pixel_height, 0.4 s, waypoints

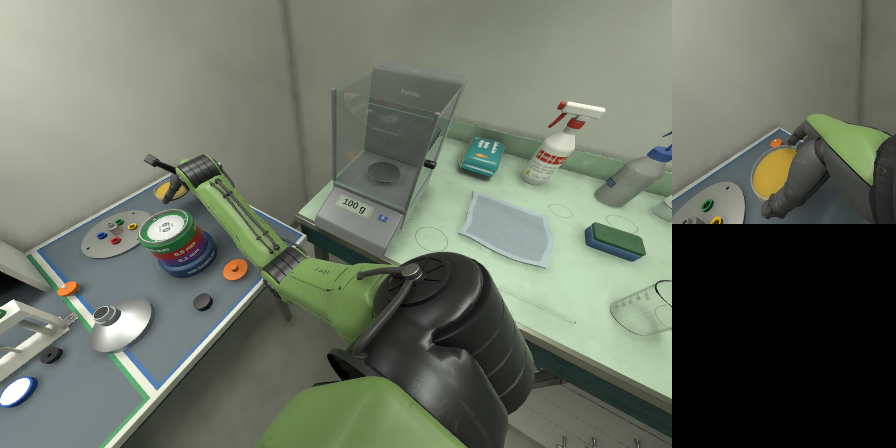R -451 421 501, -75 66 -4, -6 -1 100, 56, tips 15 -2 125, 16 95 126, 6 44 64, -10 42 56. Base. Camera 517, 0 75 66, 100 0 0

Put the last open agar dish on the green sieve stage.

R153184165500491500485t500511501i500490501m500501499r500502499 B500500500
